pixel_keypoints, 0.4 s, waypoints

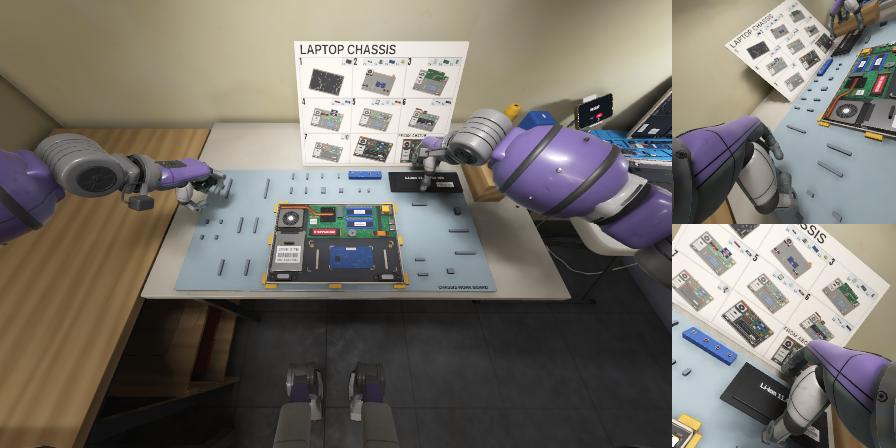R 226 -137 595, -1 50 87, 3 -87 50, 80, tips 15 0 124, 24 94 125, 6 94 125, -10 40 67. L -291 -56 527, 0 50 87, -50 75 -43, 11, tips 18 -28 106, 17 -66 108, 6 -44 74, -10 -40 66. Base. Head 0 60. Camera 511, 0 -50 -87

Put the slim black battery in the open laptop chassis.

R610372538594446537587408528i500500500r500500500 L346407500370472497382454503t500500500i500500501m499500500r500500500 B500500500 E500500
